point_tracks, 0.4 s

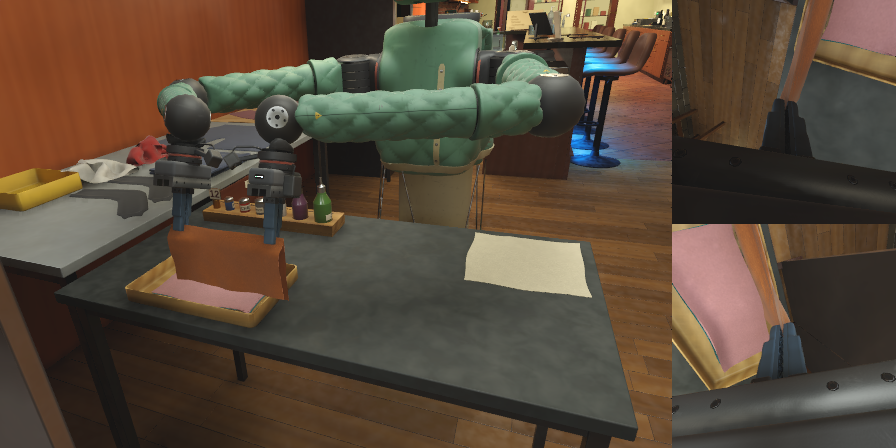R -305 1 881, -9 99 7, -37 4 -93, 2. L -116 24 809, -8 99 8, 37 -4 93, 2. Base. Camera 525, -5 -91 -41
0: (183.8, 162.5, 0.872)
1: (183.7, 223.4, 0.891)
2: (176.1, 223.9, 0.871)
10: (275.4, 169.7, 0.800)
11: (273.7, 235.9, 0.819)
12: (267.6, 236.8, 0.799)
base: (0.000, 0.000, 0.000)

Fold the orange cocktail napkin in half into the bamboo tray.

0: (154.4, 163.0, 0.891)
1: (152.4, 223.0, 0.904)
2: (144.9, 222.9, 0.885)
10: (241.8, 169.1, 0.819)
11: (238.7, 234.2, 0.832)
12: (232.5, 234.4, 0.814)
